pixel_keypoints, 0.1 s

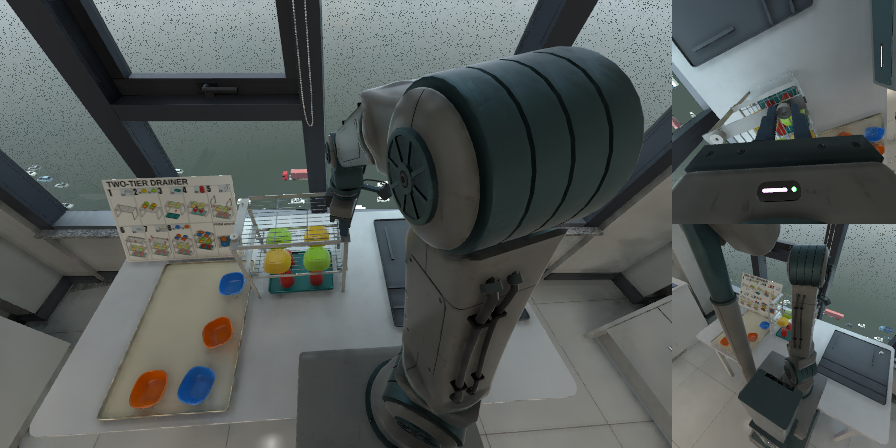R 24 9 646, 1 67 74, -25 72 -64, 21. Base. Camera 790, 0 -66 -75

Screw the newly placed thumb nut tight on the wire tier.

R509450499511500488505507514 B500500500
